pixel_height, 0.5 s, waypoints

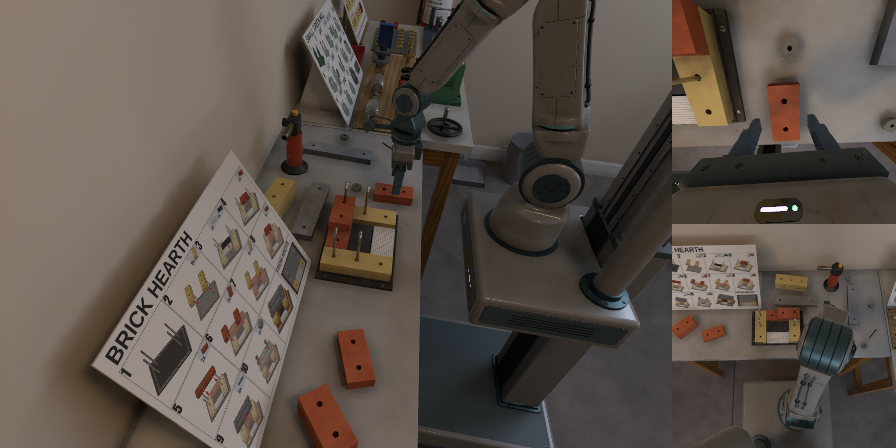R 189 626 844, 0 100 0, 10 0 99, 66. Base. Camera 683, 4 68 73, 100 -6 0

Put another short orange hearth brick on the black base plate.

R393191022500504500500
